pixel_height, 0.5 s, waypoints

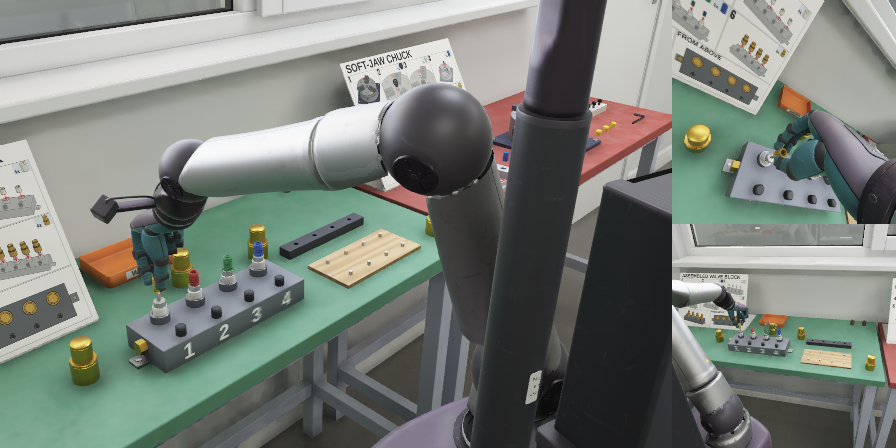R -249 530 880, -2 100 1, -58 -2 82, 8, tips 14 34 124, 23 55 125, 6 58 125, -10 41 60, -21 40 54. Base. Camera 644, 1 44 90, 100 -2 0

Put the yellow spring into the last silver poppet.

R155285100500500500492t500504499i500499499m500497499r500500500l500500500 B500500500
